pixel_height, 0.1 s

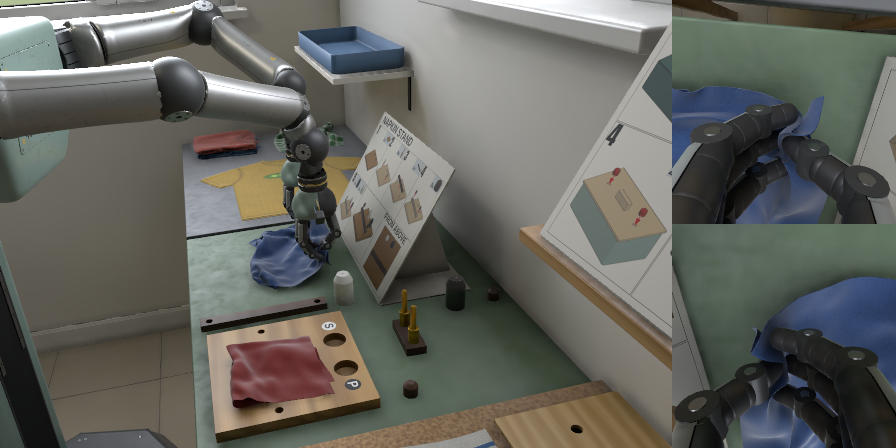R -73 609 1150, -1 100 1, -97 0 -24, 0, tips 0 -10 145, 23 -1 144, 0 7 148, -23 -4 144. L -111 609 1333, 0 100 -1, 97 0 24, 0, tips 0 8 145, 23 0 145, 0 -9 148, -23 -1 145. Base. Camera 662, -2 43 90, 100 6 0

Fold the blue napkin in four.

R316242071500500500500t500509496i500500500m500490496r500500500 L302208071500500500500t500490495i500500500m500509497r500502499 B500500500
